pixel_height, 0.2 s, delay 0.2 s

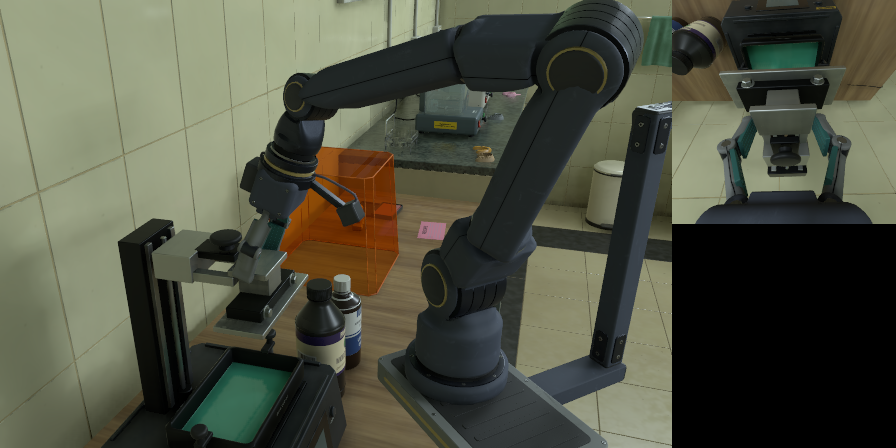R -105 347 703, -34 94 10, -29 0 -96, 72. Camera 730, 0 39 92, 100 1 0

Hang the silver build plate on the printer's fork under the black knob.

R248254387500500500490
